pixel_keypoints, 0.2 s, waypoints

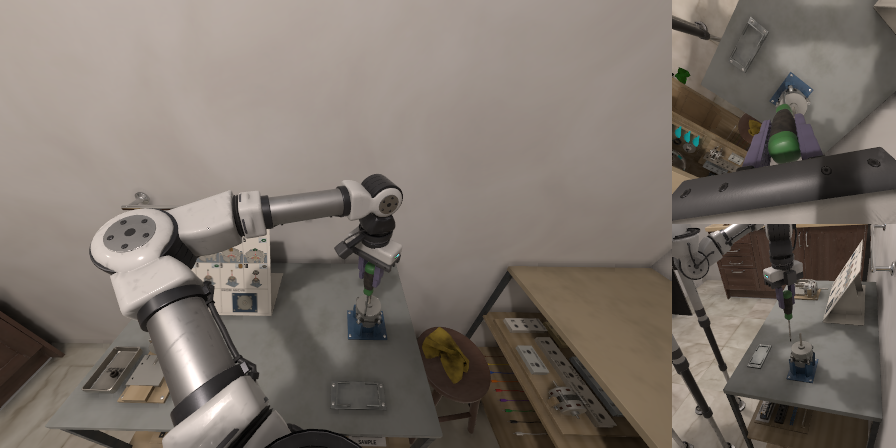R 82 129 545, 0 81 58, -75 -38 54, 29. Base. Camera 707, 0 -81 -58

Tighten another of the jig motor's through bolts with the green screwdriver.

R533518510533576530525574488 B500500500
